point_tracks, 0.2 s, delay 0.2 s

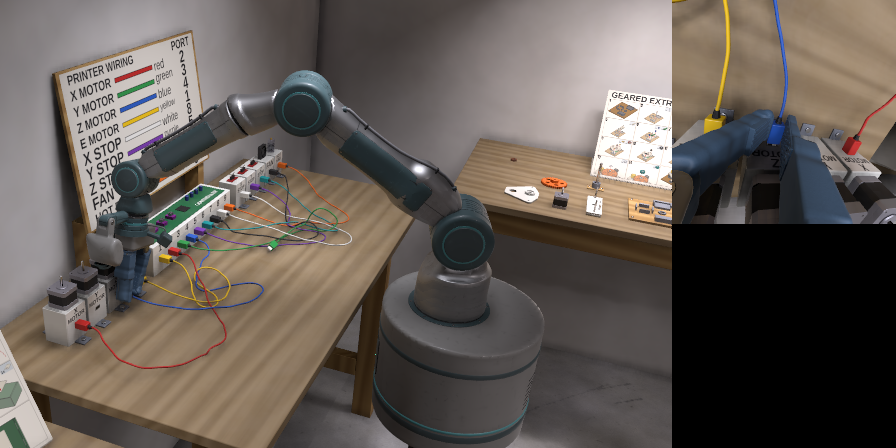R -438 147 1510, -15 97 21, -30 16 -94, 15. Base. Camera 1701, 7 -90 -43
0: (129.4, 238.3, 1.485)
1: (129.1, 291.7, 1.527)
2: (119.6, 295.9, 1.494)
base: (0.000, 0.000, 0.000)

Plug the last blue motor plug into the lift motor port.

0: (122.4, 237.1, 1.485)
1: (121.3, 290.8, 1.524)
2: (115.7, 293.5, 1.505)
